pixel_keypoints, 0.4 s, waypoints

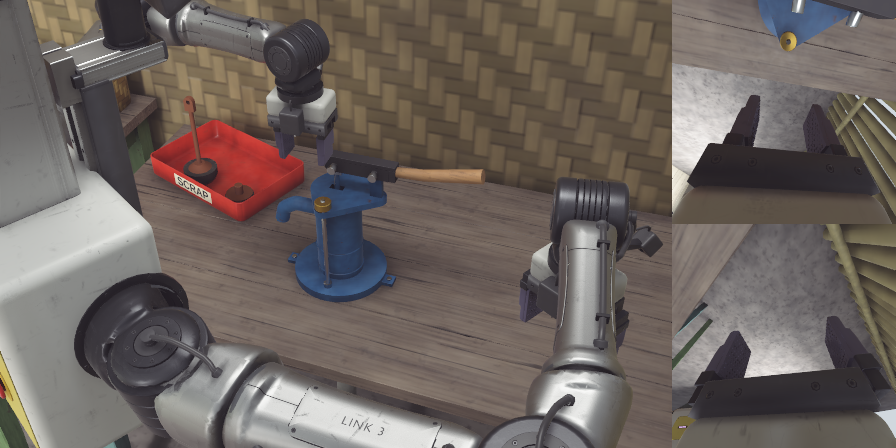R 273 125 1000, 4 79 62, 62 46 -64, 94. L -48 -117 1340, 5 77 63, 93 20 -32, 55. Base. Camera 1083, -4 -79 -62

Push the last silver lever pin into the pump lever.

R743540500 L460290492499401487433382496 B500500500
